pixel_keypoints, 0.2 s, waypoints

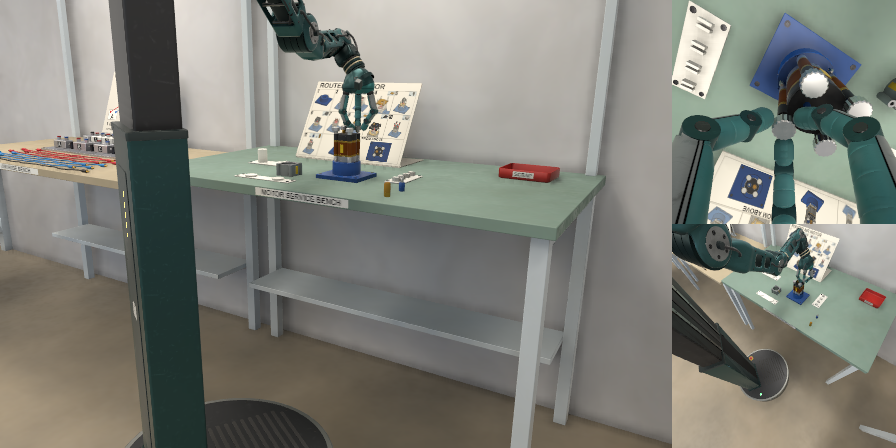R 64 -288 1668, 0 96 26, -85 -14 51, 21, tips 0 -19 151, 16 9 152, -17 10 152. Base. Camera 1166, 0 -96 -26

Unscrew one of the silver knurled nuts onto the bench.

R521289500525352499517351501t500502501i498499501m501500501 B500500500
